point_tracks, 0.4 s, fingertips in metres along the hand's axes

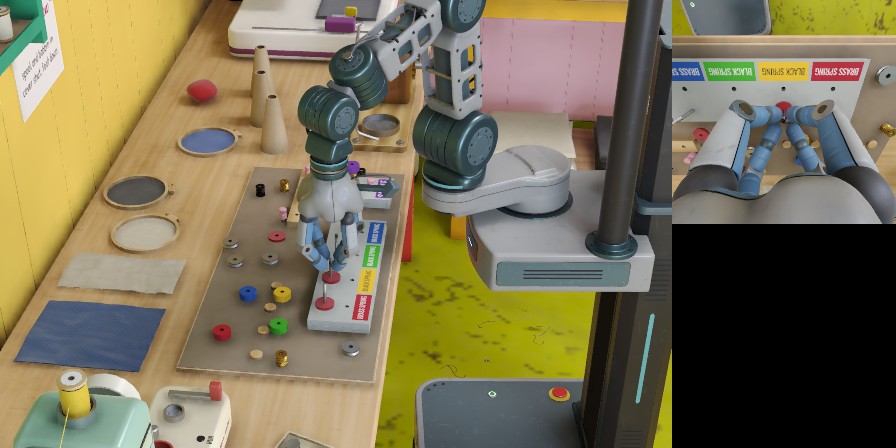R -9 53 1823, 1 84 54, -79 34 -51, 15, tips 0 -17 157, 17 0 157, 0 18 157, -17 0 158. Base. Camera 1096, -1 -84 -54
0: (328.6, 192.4, 1.759)
1: (338.3, 251.9, 1.832)
2: (321.0, 259.5, 1.814)
3 thumb: (0.000, -0.017, 0.157)
4 index: (0.017, 0.000, 0.157)
5 middle: (0.000, 0.018, 0.157)
6 ring: (-0.017, 0.000, 0.158)
base: (0.000, 0.000, 0.000)

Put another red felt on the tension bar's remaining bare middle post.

0: (328.6, 197.9, 1.765)
1: (338.3, 256.9, 1.838)
2: (321.0, 264.6, 1.820)
4 index: (0.018, 0.000, 0.158)
5 middle: (0.000, 0.017, 0.157)
6 ring: (-0.017, 0.000, 0.157)
